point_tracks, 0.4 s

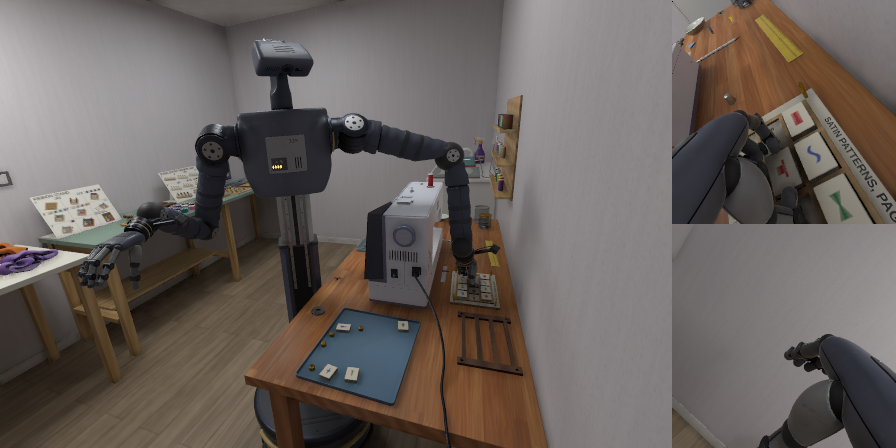R -505 138 751, 1 97 -24, -10 -24 -96, 96, tips 15 -12 123, 21 106 124, 4 106 125, -13 107 122, -28 104 102. L 532 229 1247, 23 95 23, -36 30 -88, 25, tips 17 -20 106, 16 -74 107, 6 -45 62, -10 -42 56, -22 -42 51. Base. Camera 644, -7 -95 -30
0: (124.4, 231.8, 0.780)
1: (134.4, 283.9, 0.807)
2: (96.4, 280.6, 0.695)
3: (0.015, -0.012, 0.123)
4: (0.021, 0.106, 0.124)
5: (0.004, 0.106, 0.125)
6: (-0.013, 0.107, 0.122)
7: (-0.028, 0.104, 0.102)
10: (468.8, 253.7, 1.220)
11: (473.2, 285.3, 1.227)
12: (473.1, 279.9, 1.267)
13: (0.017, -0.020, 0.106)
14: (0.016, -0.074, 0.107)
15: (0.006, -0.045, 0.062)
16: (-0.010, -0.042, 0.056)
17: (-0.022, -0.042, 0.051)
base: (0.000, 0.000, 0.000)

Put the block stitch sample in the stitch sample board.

0: (124.4, 231.7, 0.780)
1: (134.3, 283.8, 0.807)
2: (96.4, 280.5, 0.695)
10: (468.8, 253.8, 1.220)
11: (473.2, 285.7, 1.225)
12: (473.1, 279.6, 1.270)
13: (0.016, -0.015, 0.109)
14: (0.016, -0.078, 0.108)
16: (-0.010, -0.042, 0.057)
17: (-0.021, -0.041, 0.052)
